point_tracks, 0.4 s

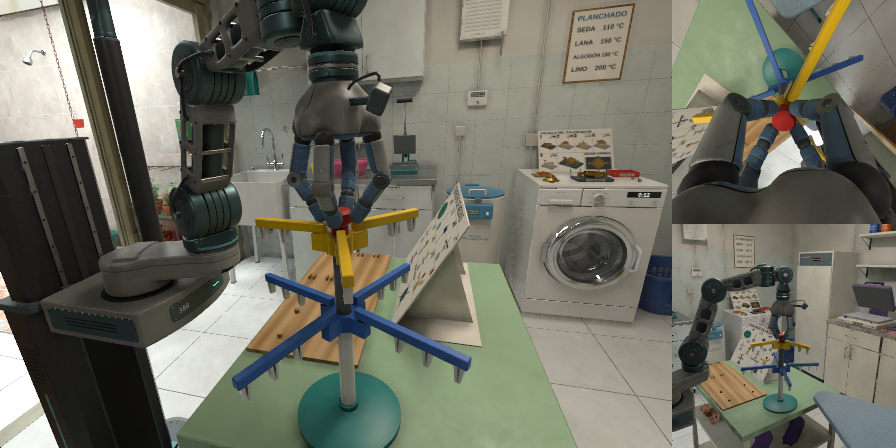R 5 -19 448, 5 95 31, -95 -5 30, 29, tips 0 -23 157, 23 0 157, 0 25 158, -25 0 157. Base. Camera 471, -5 -95 -30
0: (334.4, 115.2, 0.411)
1: (356.5, 209.9, 0.440)
2: (321.4, 208.4, 0.455)
3: (0.000, -0.023, 0.157)
4: (0.023, 0.000, 0.157)
5: (0.000, 0.025, 0.158)
6: (-0.025, 0.000, 0.157)
base: (0.000, 0.000, 0.000)

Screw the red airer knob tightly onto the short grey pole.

0: (333.5, 115.0, 0.412)
1: (361.6, 205.3, 0.459)
2: (313.6, 212.2, 0.438)
3: (0.000, -0.033, 0.157)
4: (0.033, 0.000, 0.157)
5: (0.000, 0.034, 0.157)
6: (-0.034, 0.000, 0.157)
